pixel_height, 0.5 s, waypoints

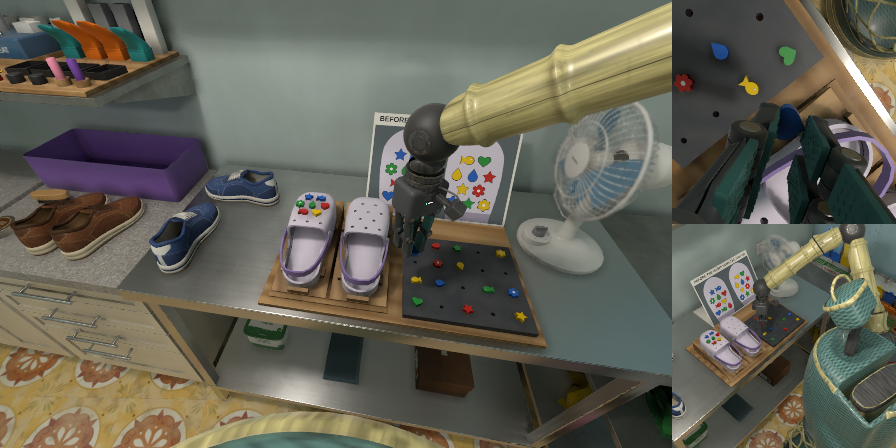R 149 434 428, 1 100 -1, -91 0 -42, 18. Base. Camera 614, 0 67 74, 100 0 0

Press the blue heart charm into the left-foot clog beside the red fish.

R325211197501431501494 B500500500
